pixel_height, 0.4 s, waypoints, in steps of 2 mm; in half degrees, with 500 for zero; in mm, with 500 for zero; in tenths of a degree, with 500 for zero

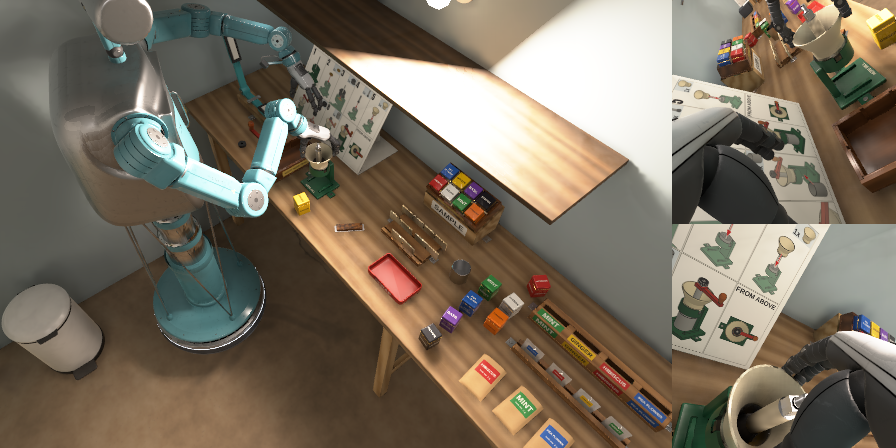R -64 1113 1097, 0 100 -1, 99 0 14, 84, tips 15 -3 124, 24 97 125, 7 94 125. L -120 1116 1351, 0 100 0, -77 0 64, 96, tips 15 12 123, 21 -106 124, 4 -106 125. Base. Camera 2069, -1 81 59, 100 1 0

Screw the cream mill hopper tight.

R318151479501489498504t500499500i500502500m500502500 L303101476 B500500500
